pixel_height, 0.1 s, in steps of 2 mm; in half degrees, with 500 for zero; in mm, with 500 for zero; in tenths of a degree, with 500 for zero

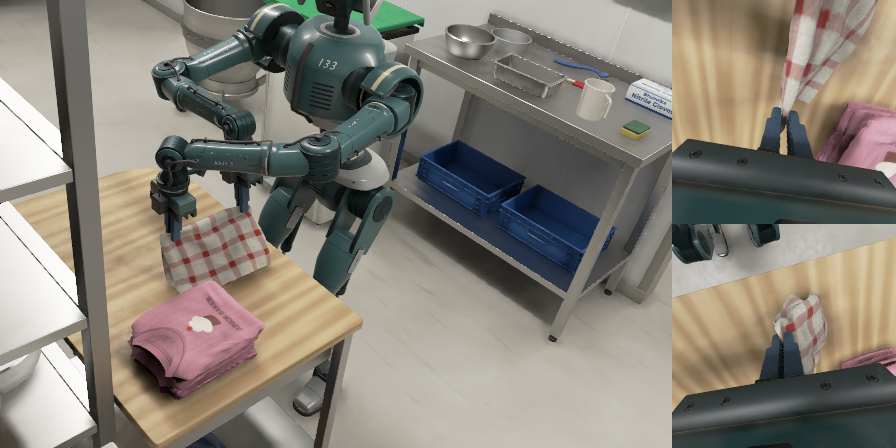R -92 960 1370, 11 99 -13, 68 -17 -71, 3. L -232 959 1232, 0 100 1, 70 1 -72, 10. Base. Camera 1892, 8 58 81, 99 -14 0

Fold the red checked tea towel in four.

R237207459498500498499 L168234460500500500496
